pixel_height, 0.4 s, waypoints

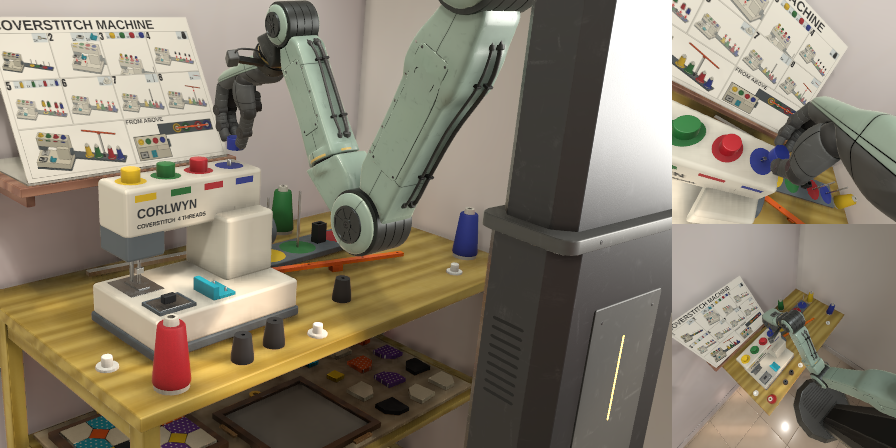R -166 299 1400, -7 99 12, -56 -14 82, 22, tips 20 33 148, 31 73 150, 8 74 149, -13 52 68. Base. Camera 615, 2 31 95, 100 -6 0

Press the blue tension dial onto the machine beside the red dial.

R229135315500498500486t501520494i498491496m500490496r500500499 B500500500
